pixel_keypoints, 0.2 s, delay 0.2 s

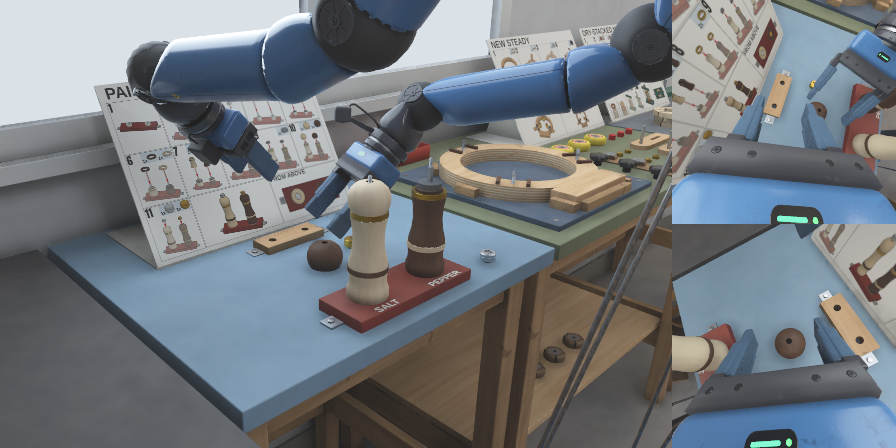R -15 -10 963, -65 76 0, -40 -34 85, 80. L -125 -89 958, 43 45 78, 79 23 -57, 54. Base. Camera 422, 0 -93 -38

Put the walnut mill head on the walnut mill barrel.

R537409502499515505476481505 L371344500 B500500500
